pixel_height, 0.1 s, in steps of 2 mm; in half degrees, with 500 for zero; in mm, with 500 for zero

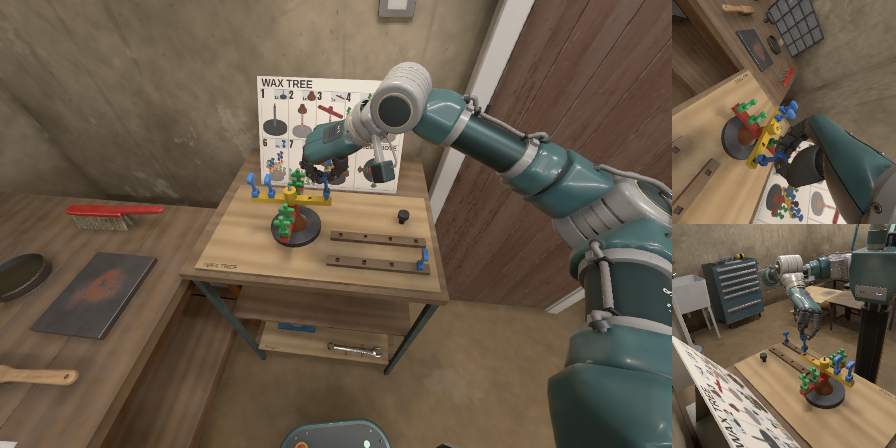R -21 324 416, -2 93 37, -100 -5 6, 5, tips 15 39 123, 23 59 125, 6 59 124, -11 42 56, -22 42 51. Camera 1374, 0 75 66, 100 0 0

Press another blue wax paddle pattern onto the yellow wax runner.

R325176524501500500495t501515494i499491497m499493496r500500500l501500500
